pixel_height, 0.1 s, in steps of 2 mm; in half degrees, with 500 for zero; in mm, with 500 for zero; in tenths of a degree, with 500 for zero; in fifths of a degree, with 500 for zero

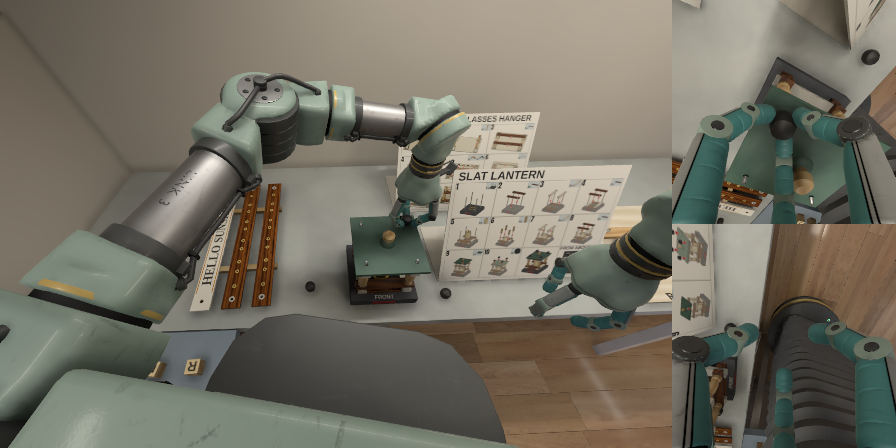R 385 427 164, 0 100 -1, -26 -1 -96, 53, tips 0 -35 147, 30 17 147, -30 17 147. L 169 450 383, 0 100 0, 87 0 -49, 21, tips 0 17 147, 18 -7 147, -16 -9 146. Base. Head 8 50. Camera 1426, 0 77 63, 100 0 0

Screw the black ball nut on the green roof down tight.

R555304499500500500501t500500500i500500500m500500500 L405218488500572500485t500487494i483506492m513506494 B500500500
